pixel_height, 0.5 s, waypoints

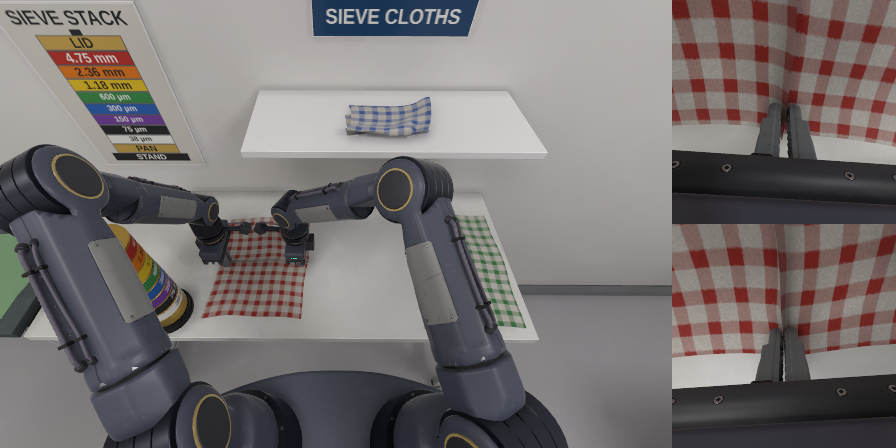R -101 734 437, 0 100 0, 0 0 100, 2. L -308 734 438, 0 100 0, 0 0 -100, 7. Base. Head 0 52. Camera 748, 0 79 61, 100 0 0

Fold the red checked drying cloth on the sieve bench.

R299260013500500500499 L226260013500500500495 B500500500
